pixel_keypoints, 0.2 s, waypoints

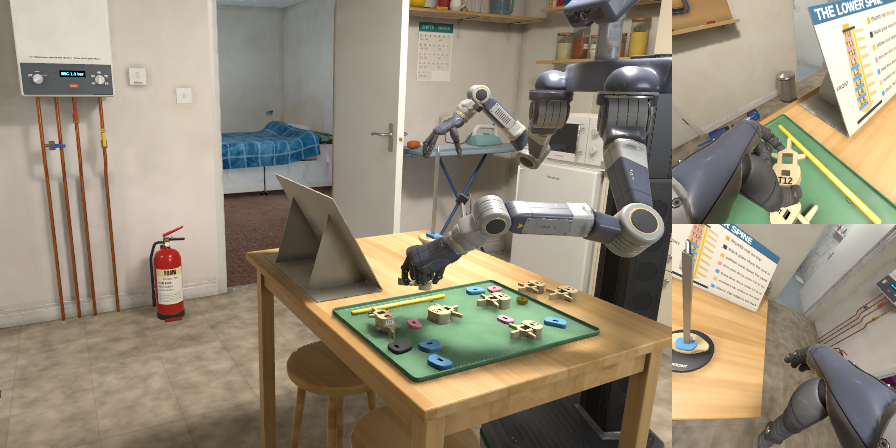R 377 -243 1938, -1 97 25, -100 0 -5, 96, tips 15 -12 123, 21 106 124, 4 106 125, -13 107 122, -28 104 102. L 196 130 1281, -6 74 67, 99 -2 11, 33, tips 15 -13 124, 14 -78 125, 6 -45 63, -10 -41 56, -22 -41 51. Base. Camera 1275, 1 -97 -25

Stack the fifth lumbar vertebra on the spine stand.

R608344500622396500589396500 L592530509585584509571587503t501481498i502518497m500500500r500499499l501501500
